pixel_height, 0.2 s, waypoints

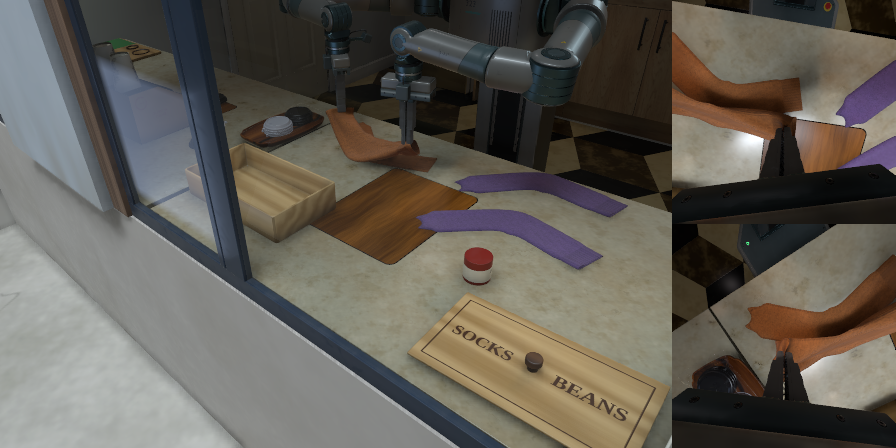R -20 625 1543, 0 100 0, 12 0 -99, 3. L 151 624 1300, 0 100 0, 89 0 -46, 2. Base. Camera 726, -3 56 83, 100 6 0

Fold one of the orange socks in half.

R350113068500500499497 L416145068500500500499 B500500500
